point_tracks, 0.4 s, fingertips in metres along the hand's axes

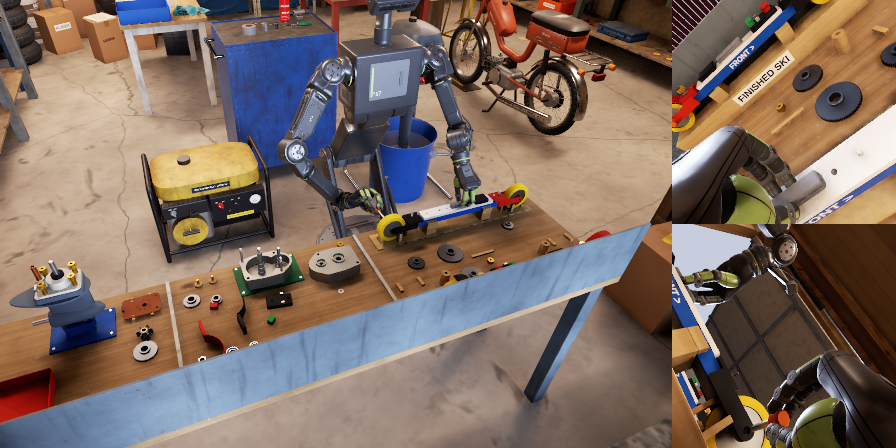R 148 -53 1688, 37 59 -71, 47 -78 -41, 8, tips 16 35 124, 24 56 125, 6 60 126, -10 43 56, -22 42 51. L 444 -78 1668, 0 78 63, -35 -58 73, 10, tips 12 -33 124, 21 -58 124, 1 -58 123, -10 -43 56, -22 -42 51. Base. Camera 1089, 1 -77 -64
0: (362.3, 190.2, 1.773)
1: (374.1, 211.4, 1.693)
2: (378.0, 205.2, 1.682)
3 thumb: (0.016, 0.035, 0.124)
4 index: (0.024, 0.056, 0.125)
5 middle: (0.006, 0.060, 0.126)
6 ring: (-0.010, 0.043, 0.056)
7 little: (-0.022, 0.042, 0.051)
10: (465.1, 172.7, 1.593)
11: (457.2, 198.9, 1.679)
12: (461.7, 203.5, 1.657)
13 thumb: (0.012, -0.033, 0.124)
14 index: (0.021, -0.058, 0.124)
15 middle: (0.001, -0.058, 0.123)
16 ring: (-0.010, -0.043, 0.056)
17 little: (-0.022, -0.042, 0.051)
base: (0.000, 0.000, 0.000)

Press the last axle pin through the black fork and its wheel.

0: (362.5, 190.1, 1.773)
1: (374.8, 210.4, 1.692)
2: (377.6, 206.0, 1.683)
3 thumb: (0.016, 0.054, 0.117)
4 index: (0.022, 0.048, 0.122)
5 middle: (0.006, 0.046, 0.120)
6 ring: (-0.010, 0.044, 0.055)
7 little: (-0.021, 0.042, 0.051)
10: (464.8, 177.1, 1.606)
11: (457.4, 203.2, 1.690)
12: (460.5, 206.4, 1.676)
13 thumb: (0.017, -0.056, 0.115)
14 index: (0.022, -0.050, 0.122)
15 middle: (0.005, -0.050, 0.121)
16 ring: (-0.010, -0.043, 0.057)
17 little: (-0.021, -0.041, 0.053)
